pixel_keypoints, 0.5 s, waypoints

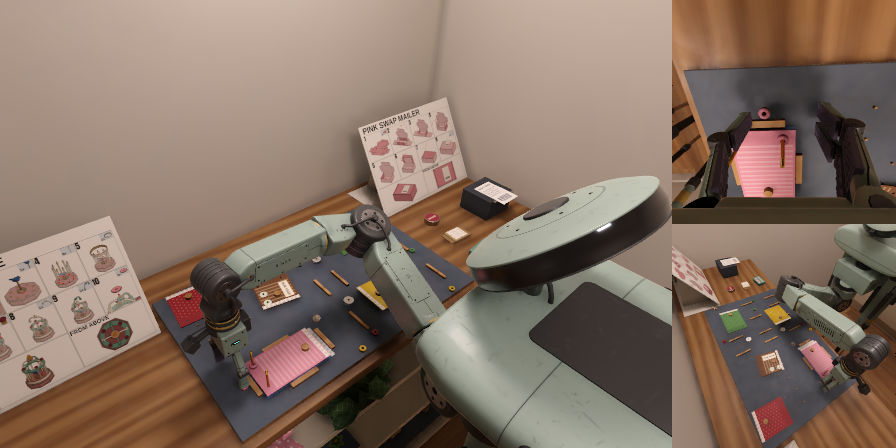R -214 300 952, -1 80 60, -60 -48 64, 78. Base. Camera 1685, 1 -80 -60

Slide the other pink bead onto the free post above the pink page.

R393670521412749520390701519 B500500500
